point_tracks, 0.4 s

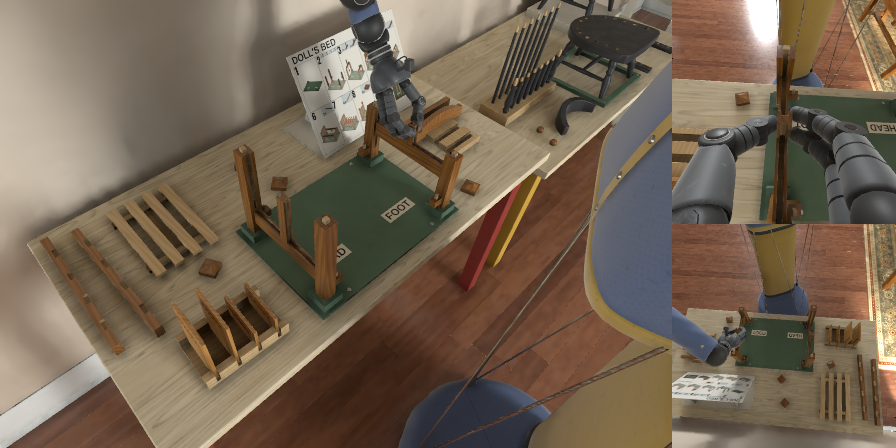R 189 -241 1166, 43 87 24, -74 49 -45, 12, tips 0 -18 176, 15 17 177, -15 16 177. Base. Camera 1694, 2 -64 -77
0: (391.1, 81.7, 1.138)
1: (414.5, 124.4, 1.174)
2: (406.0, 129.4, 1.159)
3: (0.000, -0.018, 0.176)
4: (0.015, 0.017, 0.177)
5: (-0.015, 0.016, 0.177)
base: (0.000, 0.000, 0.000)

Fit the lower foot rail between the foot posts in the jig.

0: (389.2, 97.3, 1.173)
1: (410.2, 139.3, 1.206)
2: (404.9, 142.5, 1.197)
3: (0.000, 0.003, 0.167)
4: (0.015, 0.000, 0.171)
5: (-0.015, -0.002, 0.170)
